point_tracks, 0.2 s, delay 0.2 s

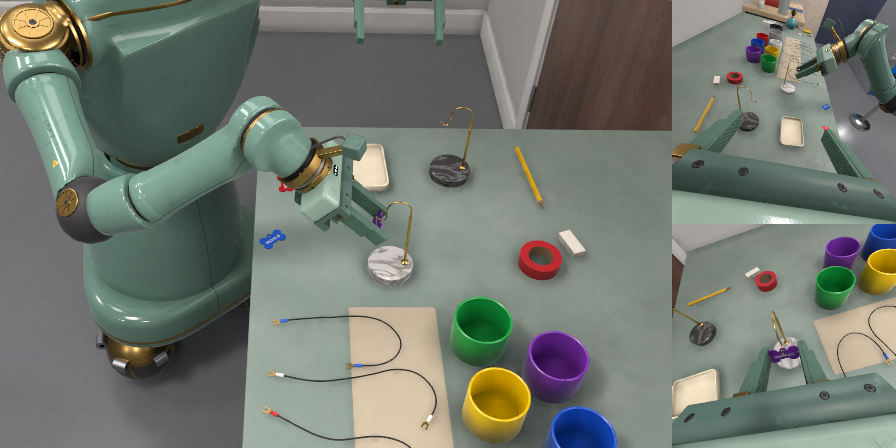R 55 -2 1137, 69 52 50, -5 73 -69, 37. L 98 -290 1290, -1 96 -27, -100 -2 -3, 110. Camera 919, 4 -68 -73
0: (313.7, 172.7, 1.076)
1: (376.0, 206.6, 1.157)
2: (375.4, 237.3, 1.117)
10: (397.7, -34.2, 1.323)
11: (356.5, 33.5, 1.288)
12: (440.8, 35.5, 1.292)

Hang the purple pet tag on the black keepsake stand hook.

0: (315.8, 165.5, 1.067)
1: (371.6, 205.0, 1.152)
2: (370.9, 234.0, 1.114)
10: (397.7, -34.3, 1.322)
11: (356.5, 33.5, 1.288)
12: (440.9, 35.5, 1.292)
